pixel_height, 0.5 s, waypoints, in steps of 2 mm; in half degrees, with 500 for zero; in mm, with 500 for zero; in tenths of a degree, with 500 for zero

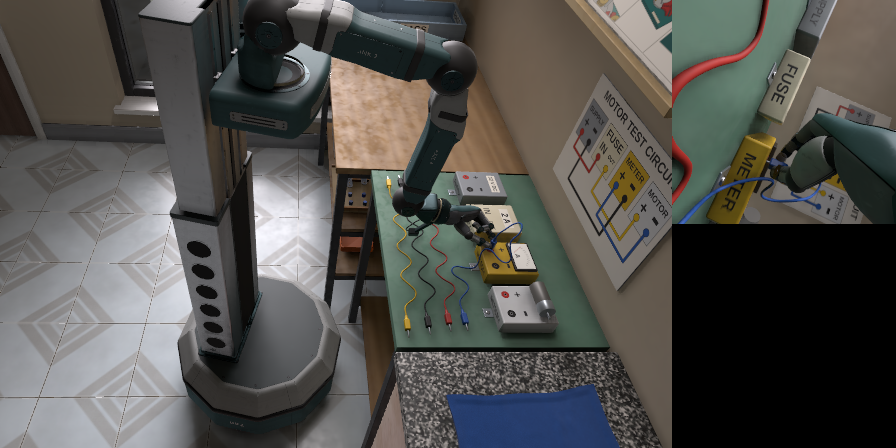R 461 902 814, 68 36 -64, 71 -8 70, 0, tips 14 37 123, 16 58 125, 7 45 63. Base. Camera 1762, 6 73 68, 100 -8 0

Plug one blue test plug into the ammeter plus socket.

R487245423501500501500t504527488i505472486m500500500 B500500500
